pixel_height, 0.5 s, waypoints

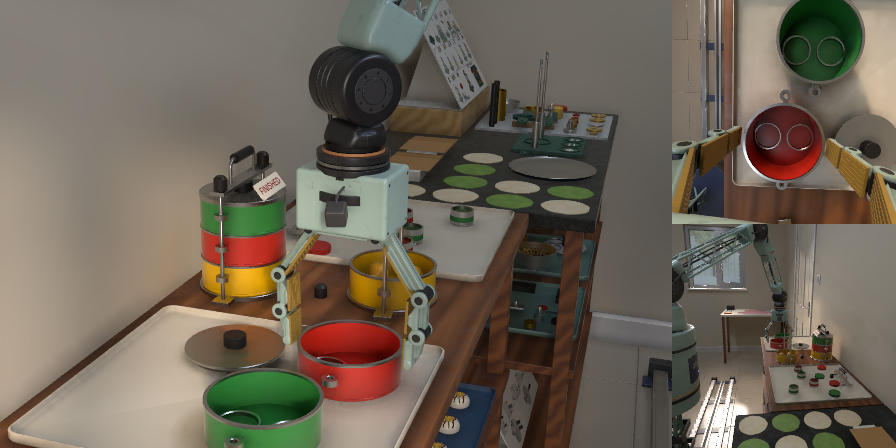R 26 525 1086, 0 100 0, -91 0 41, 153. Camera 573, 0 31 95, 100 -2 0

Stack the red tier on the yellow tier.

R349346046500500500474
